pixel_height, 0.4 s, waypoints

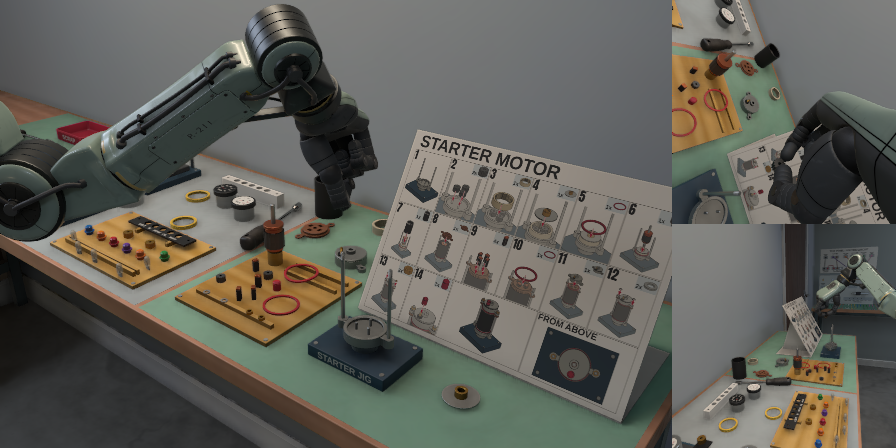R 14 371 859, 31 95 -7, 16 2 99, 0, tips 22 42 129, 24 68 131, 8 54 76, -14 52 68. Base. Camera 580, 0 42 91, 100 1 0

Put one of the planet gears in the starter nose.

R370226195491495528500t500506497i501495497m500500500r500500500 B500500500
